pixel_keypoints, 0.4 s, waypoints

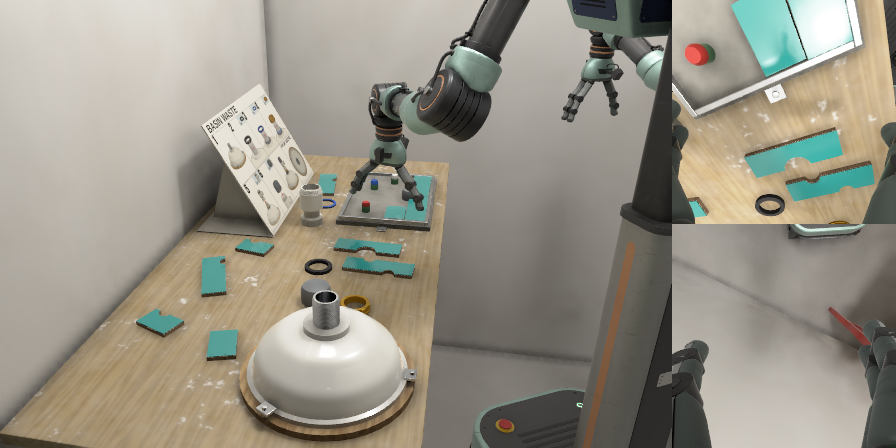R 683 -297 1620, 1 90 43, -95 15 -28, 126, tips 0 -75 146, 12 74 147, -12 74 147. L 117 -59 1411, 0 90 43, 79 26 -55, 126, tips 0 89 136, 12 -88 138, -12 -88 138. Base. Camera 643, -1 -90 -43

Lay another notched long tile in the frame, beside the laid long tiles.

R760266500 L534417449565498466501487436i500500500m500500500 B500500500
